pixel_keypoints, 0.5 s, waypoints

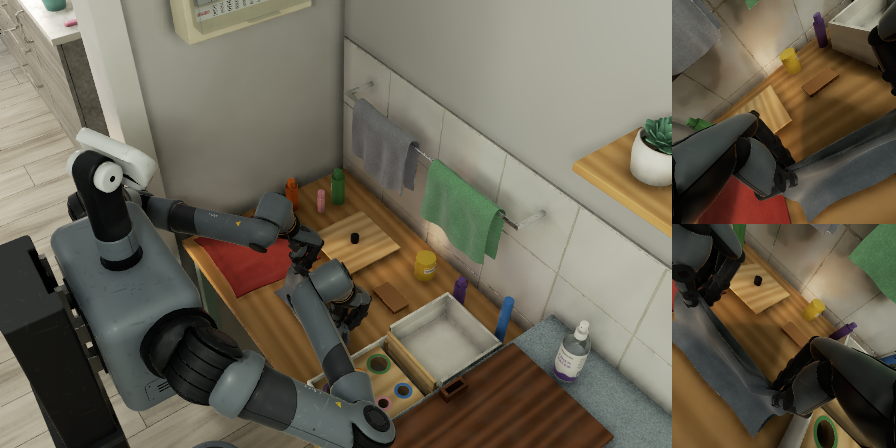R 15 220 1591, -19 78 60, 68 -34 65, 3, tips 16 32 124, 24 51 125, 6 51 126, -13 47 121. L -79 106 1705, -16 79 59, -79 25 -56, 3, tips 16 -27 124, 23 -46 123, 6 -46 124, -13 -47 121. Base. Camera 1354, 0 -72 -70

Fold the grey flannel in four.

R528597530520650536525644532t504530488i499482492m500490495r500501501 L485520531481574535485571532t503474492i499513494m500507497r500499500 B500500501
